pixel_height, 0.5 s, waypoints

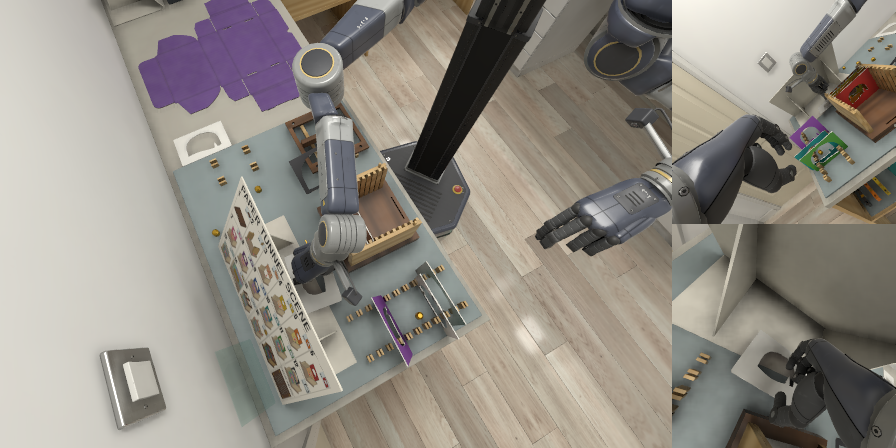R -41 733 134, 26 96 13, -91 29 -31, 22, tips 16 21 106, 17 73 107, 6 44 75, -10 41 66, -21 39 59. L 364 511 155, -24 94 -23, 89 31 33, 22, tips 15 -28 124, 24 -66 126, 7 -65 125, -10 -40 66, -21 -39 59. Base. Camera 813, -1 94 33, 100 1 0

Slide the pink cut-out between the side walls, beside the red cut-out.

R327272039500500500501t500500500i500500500m500500500l500499499 L553235302500500500499t500500500i500500500m500500500r500500500l500500500 B500500500
